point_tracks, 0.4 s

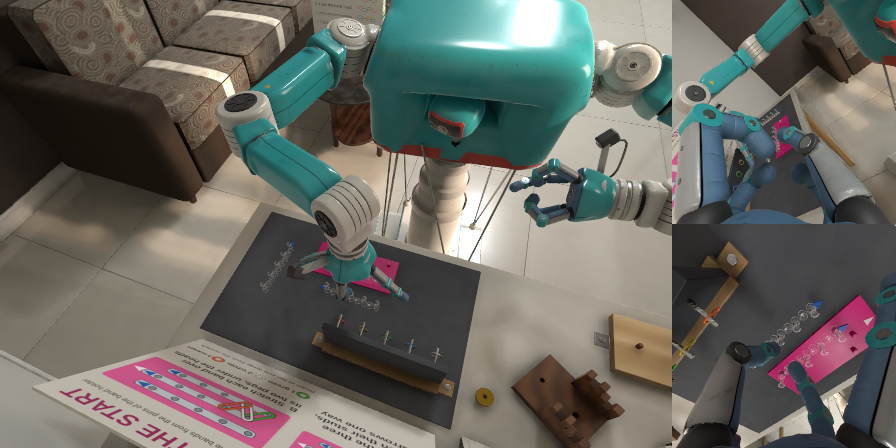R 27 104 657, 7 58 81, 37 -77 52, 16, tips 0 -14 123, 96 0 108, 0 15 123, -95 0 110. L 295 -58 604, -91 -16 39, 35 -80 49, 6, tips 0 0 123, 19 0 91, 0 -19 91, -19 0 91. Base. Camera 649, -6 -59 -80
0: (347.4, 245.8, 0.559)
1: (346.5, 290.5, 0.648)
2: (353.5, 273.4, 0.666)
3: (0.000, -0.014, 0.123)
4: (0.096, 0.000, 0.108)
5: (0.000, 0.015, 0.123)
6: (-0.095, 0.000, 0.110)
10: (604.5, 197.4, 0.557)
11: (517.6, 181.5, 0.610)
12: (515.8, 193.3, 0.597)
13: (0.000, 0.000, 0.123)
14: (0.019, 0.000, 0.091)
15: (0.000, -0.019, 0.091)
16: (-0.019, 0.000, 0.091)
base: (0.000, 0.000, 0.000)

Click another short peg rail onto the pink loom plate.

0: (347.8, 251.9, 0.565)
1: (346.5, 296.1, 0.652)
2: (353.7, 278.9, 0.671)
3: (0.000, -0.015, 0.123)
6: (-0.097, 0.000, 0.108)
10: (604.3, 197.2, 0.557)
11: (517.4, 181.3, 0.610)
12: (515.6, 193.2, 0.597)
14: (0.019, 0.000, 0.090)
16: (-0.019, 0.000, 0.090)
